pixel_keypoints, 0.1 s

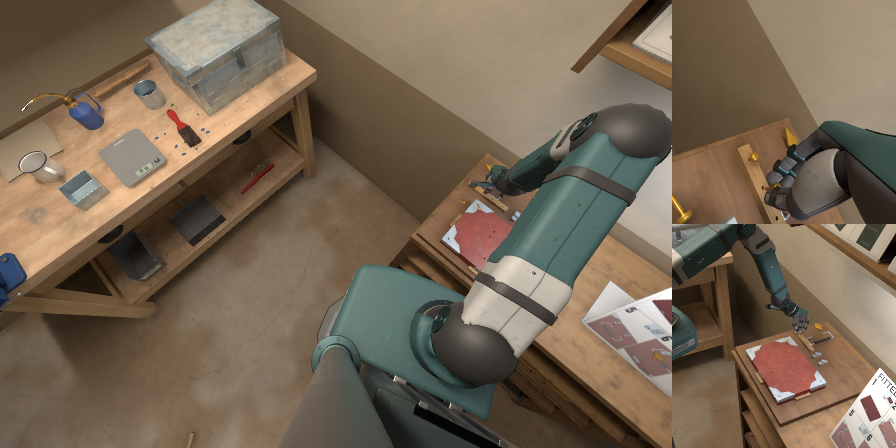R 532 -124 944, 13 43 90, 40 -85 35, 4, tips 15 36 124, 24 53 126, 6 56 125. Camera 907, 0 -36 -93

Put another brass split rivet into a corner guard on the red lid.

R662422460647456466647452463t500505499i499497499m500496498
